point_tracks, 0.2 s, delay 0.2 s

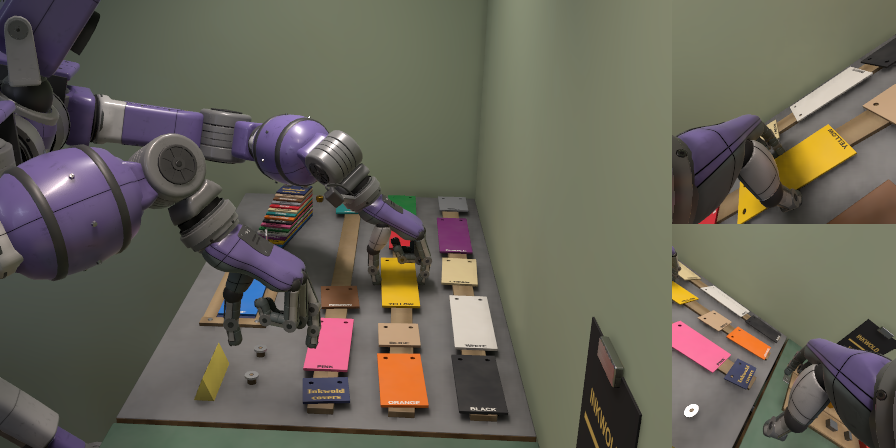R -71 126 905, 0 94 35, 100 2 -7, 48, tips 15 4 125, 15 90 126, 6 44 74, -10 40 66. L 104 86 1305, 2 94 35, -100 0 4, 37, tips 15 -10 125, 15 -81 126, 6 -44 74, -10 -41 66. Base. Camera 558, 0 -94 -35
0: (268.8, 235.6, 0.862)
1: (242.3, 333.8, 0.907)
2: (302.4, 335.8, 0.902)
3: (0.015, 0.004, 0.125)
4: (0.015, 0.090, 0.126)
5: (0.006, 0.044, 0.074)
6: (-0.010, 0.040, 0.066)
10: (399.8, 206.2, 1.263)
11: (381.4, 276.1, 1.306)
12: (416.5, 276.0, 1.304)
13: (0.015, -0.010, 0.125)
14: (0.015, -0.081, 0.126)
15: (0.006, -0.044, 0.074)
16: (-0.010, -0.041, 0.066)
base: (0.000, 0.000, 0.000)

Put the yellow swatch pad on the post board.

0: (268.7, 235.3, 0.862)
1: (242.1, 333.5, 0.907)
2: (302.6, 335.5, 0.902)
4: (0.014, 0.091, 0.125)
10: (385.0, 177.9, 1.245)
11: (372.0, 249.5, 1.288)
12: (397.4, 249.5, 1.287)
13: (0.016, -0.024, 0.124)
14: (0.017, -0.068, 0.125)
15: (0.006, -0.044, 0.071)
16: (-0.010, -0.041, 0.063)
